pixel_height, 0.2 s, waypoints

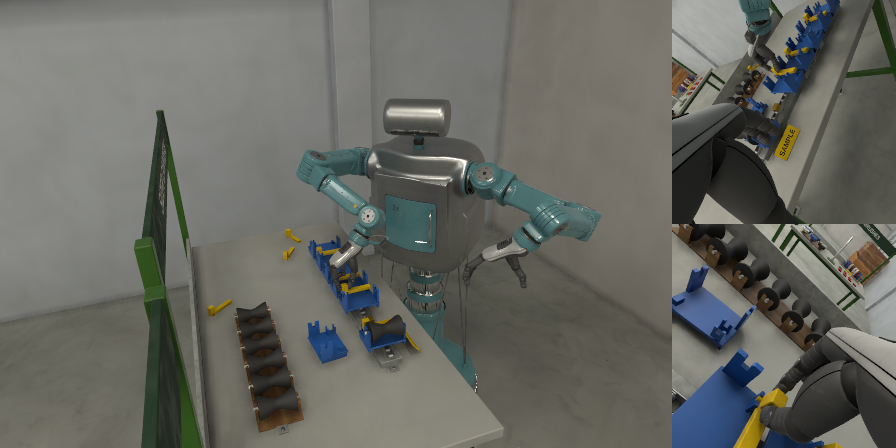R -16 754 1202, 0 100 -4, -94 -1 -33, 6, tips 17 31 124, 16 59 126, 7 45 63. L 373 658 1031, 0 100 0, 96 0 -27, 96, tips 15 22 118, 21 -115 119, 5 -115 120. Base. Camera 849, -2 42 91, 100 5 0

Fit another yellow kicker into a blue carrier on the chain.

R343286091504500501494t501512496i502488496m500500500 L494282191t500500500i500500500 B500500500
